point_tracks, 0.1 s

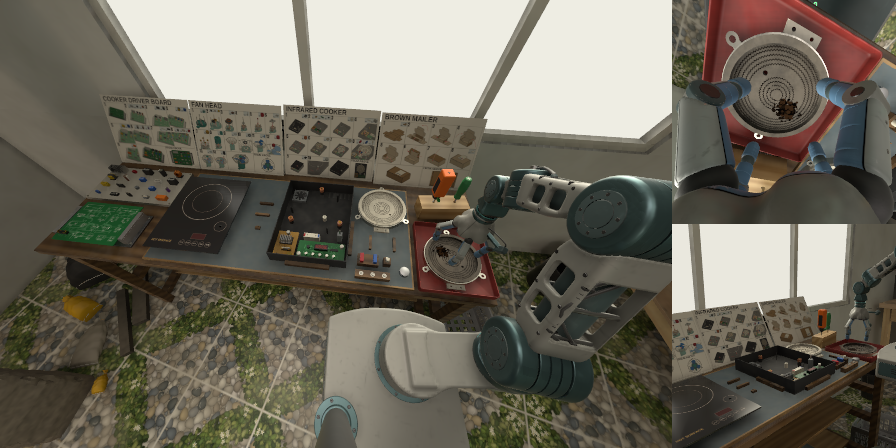R 407 70 753, -1 57 82, -88 -39 26, 117, tips 0 -68 158, 68 0 158, 0 68 158, -68 0 158. Base. Head 3 55. Camera 761, 0 -57 -82
0: (474.5, 223.6, 0.655)
1: (477.3, 252.6, 0.735)
2: (435.6, 235.7, 0.771)
3: (0.000, -0.068, 0.158)
4: (0.068, 0.000, 0.158)
5: (0.000, 0.068, 0.158)
6: (-0.068, 0.000, 0.158)
base: (0.000, 0.000, 0.000)
head: (0.054, 0.961)

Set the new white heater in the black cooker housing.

0: (457.7, 217.6, 0.658)
1: (462.4, 247.4, 0.737)
2: (421.4, 230.8, 0.774)
5: (0.000, 0.069, 0.157)
6: (-0.069, 0.000, 0.157)
head: (0.053, 0.959)
